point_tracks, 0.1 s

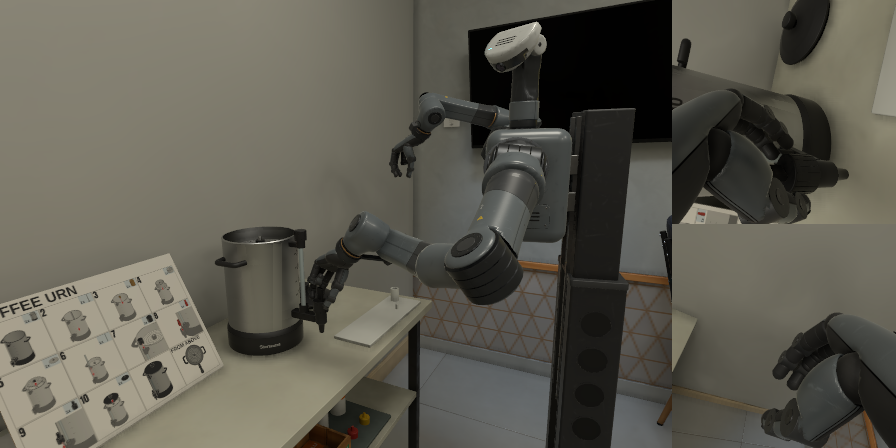R 227 -173 1507, 3 98 21, -66 -14 74, 30, tips 16 23 124, 26 70 125, 6 70 125, -13 40 66. L -34 182 1083, -38 93 0, 42 17 -89, 46, tips 17 -16 124, 26 -78 125, 6 -78 125, -13 -40 67. Base. Camera 539, -3 -98 -20
0: (402.2, 135.8, 1.482)
1: (407.9, 172.3, 1.488)
2: (396.4, 171.5, 1.525)
3: (0.016, 0.023, 0.124)
4: (0.026, 0.070, 0.125)
5: (0.006, 0.070, 0.125)
6: (-0.013, 0.040, 0.066)
10: (339.7, 251.9, 1.083)
11: (326.5, 302.0, 1.054)
12: (315.9, 293.3, 1.113)
13: (0.017, -0.016, 0.124)
14: (0.026, -0.078, 0.125)
15: (0.006, -0.078, 0.125)
16: (-0.013, -0.040, 0.067)
base: (0.000, 0.000, 0.000)

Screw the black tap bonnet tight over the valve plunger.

0: (402.2, 135.9, 1.482)
1: (407.9, 172.3, 1.488)
2: (396.4, 171.5, 1.526)
3: (0.017, 0.023, 0.123)
5: (0.006, 0.069, 0.125)
10: (339.8, 252.3, 1.083)
11: (326.1, 302.0, 1.056)
12: (316.4, 294.0, 1.111)
13: (0.017, -0.019, 0.124)
14: (0.026, -0.074, 0.125)
15: (0.006, -0.074, 0.125)
